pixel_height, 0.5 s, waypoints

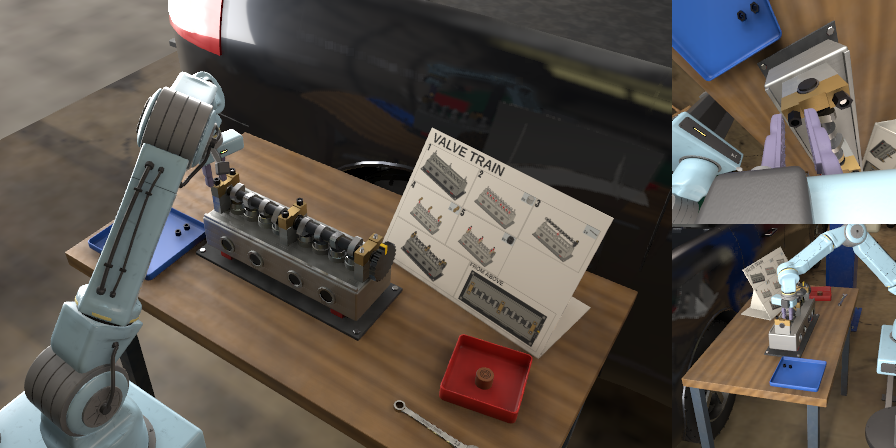R -263 837 1147, 1 100 0, 75 0 66, 21. Base. Camera 1030, 0 64 77, 100 0 0

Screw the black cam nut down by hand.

R215179193499390500499 B500500500
